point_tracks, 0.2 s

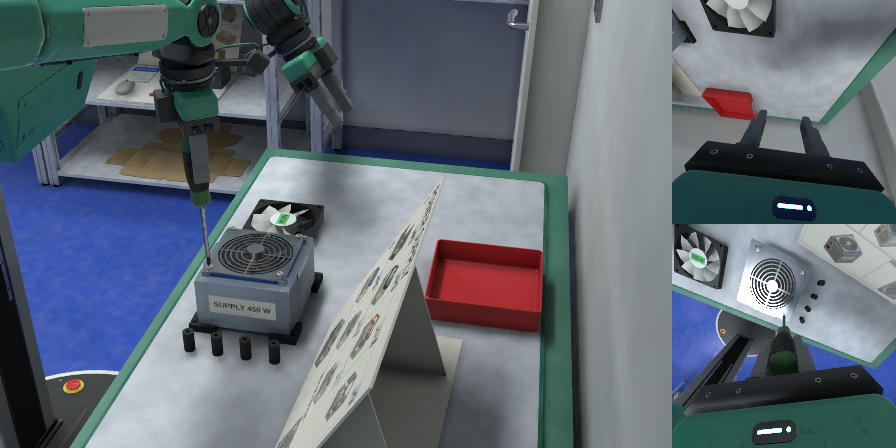R -186 -76 1153, 1 86 52, 36 48 -80, 29. L 8 -193 1471, 55 79 27, 30 -49 82, 50. Base. Camera 795, 0 -86 -52
0: (188.3, 82.5, 1.091)
1: (192.9, 158.9, 1.172)
2: (201.2, 174.4, 1.133)
10: (300.6, 51.6, 1.439)
11: (345.5, 103.1, 1.500)
12: (333.5, 118.7, 1.443)
base: (0.000, 0.000, 0.000)

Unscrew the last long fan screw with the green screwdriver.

0: (187.8, 82.1, 1.091)
1: (198.6, 162.8, 1.162)
2: (195.1, 169.6, 1.145)
10: (300.5, 51.6, 1.439)
11: (345.4, 103.1, 1.500)
12: (333.5, 118.7, 1.443)
